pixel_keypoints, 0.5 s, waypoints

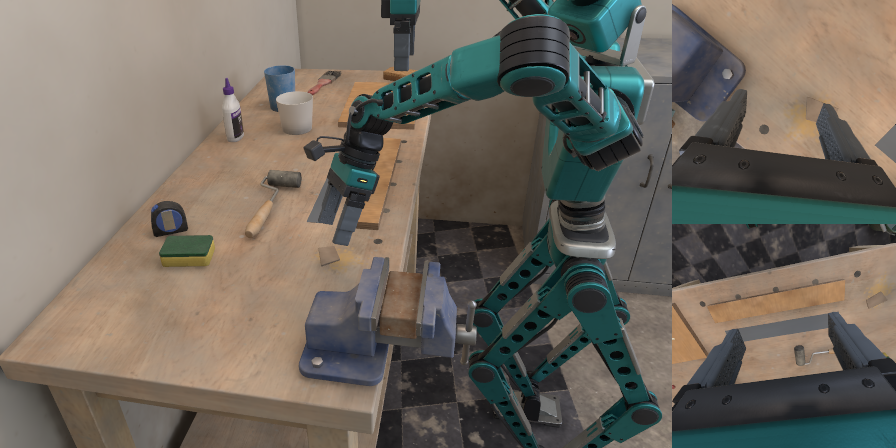R 139 -339 1148, 4 84 54, -21 54 -82, 94. L -3 6 1010, -30 90 31, -30 -40 86, 80. Camera 1540, -4 -84 -54

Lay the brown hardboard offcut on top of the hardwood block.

R568157500570237500564262500 L485430549482492568497533579
